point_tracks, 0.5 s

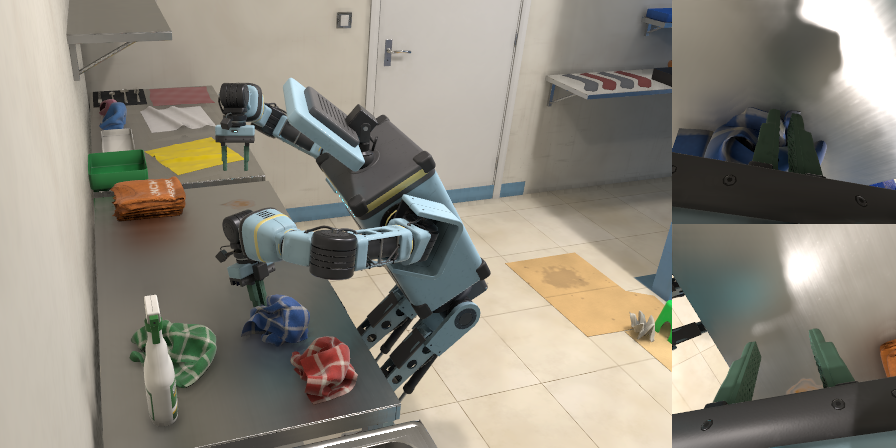R -297 -170 1984, -2 97 23, -100 0 -8, 50. L -191 203 1688, 19 95 26, 66 -32 68, 10. Base. Camera 1887, 3 -89 -46
0: (234.1, 124.8, 1.957)
1: (246.5, 165.8, 1.987)
2: (222.7, 165.5, 1.981)
10: (248.5, 259.1, 1.657)
11: (263.5, 301.2, 1.699)
12: (254.8, 306.0, 1.678)
base: (0.000, 0.000, 0.000)

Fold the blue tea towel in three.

10: (248.1, 251.9, 1.656)
11: (261.5, 294.6, 1.698)
12: (254.0, 298.4, 1.681)
